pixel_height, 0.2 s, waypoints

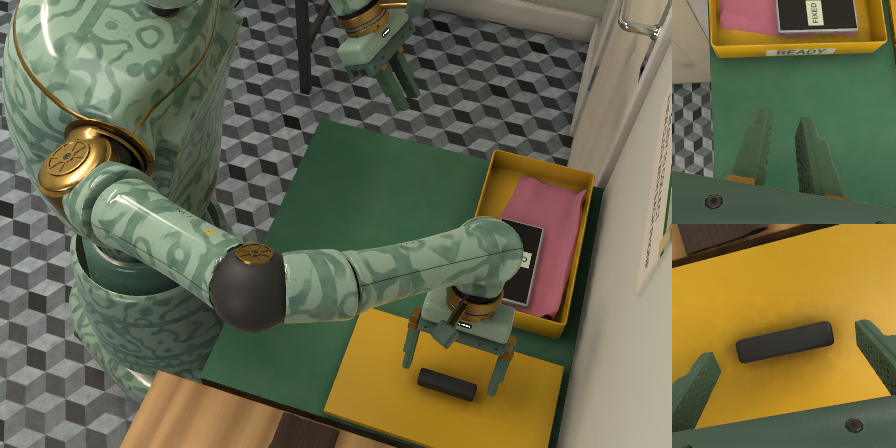R 150 989 451, -13 94 -32, -94 -1 34, 106. L 98 840 816, 46 83 -30, -57 1 -82, 20. Camera 1041, 0 82 57, 100 0 0

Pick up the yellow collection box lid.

R447378035500500500500 L405095202
